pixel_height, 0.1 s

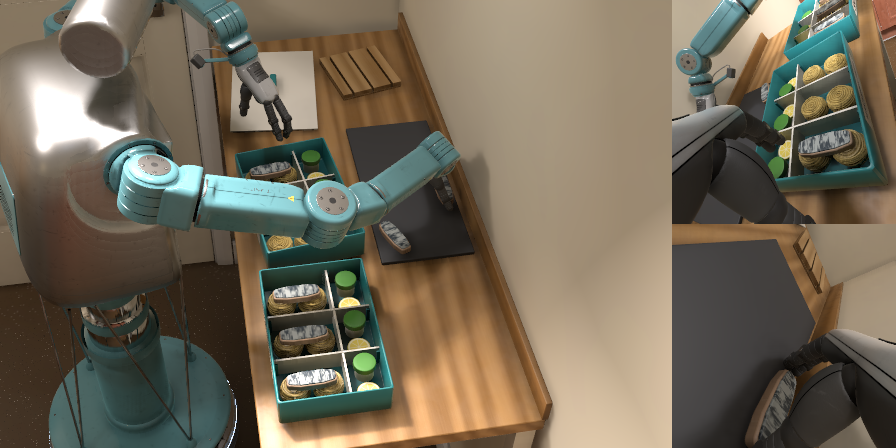R 227 1361 1449, 33 94 6, -18 0 98, 96, tips 15 -11 123, 21 105 124, 4 105 125. L -152 1268 1544, 0 100 0, -74 1 67, 96, tips 15 11 123, 21 -103 125, 4 -105 125. Base. Camera 1386, 0 71 70, 100 0 0

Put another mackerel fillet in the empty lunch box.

R441185025500500500498t500509501i500495501m500495500 Lt500500500i500498499m500500500 B500500500
